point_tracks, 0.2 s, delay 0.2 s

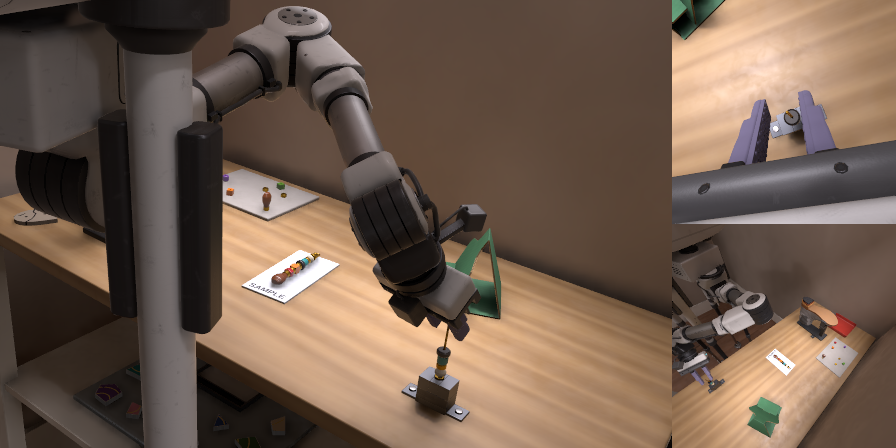R 137 121 865, 38 56 73, 70 35 -63, 28. Base. Camera 572, 9 -91 -41
0: (418.1, 271.8, 0.777)
1: (431.6, 313.6, 0.880)
2: (462.6, 330.4, 0.850)
base: (0.000, 0.000, 0.000)

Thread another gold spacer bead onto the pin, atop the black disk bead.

0: (395.5, 227.8, 0.832)
1: (405.4, 271.1, 0.938)
2: (435.3, 284.6, 0.911)
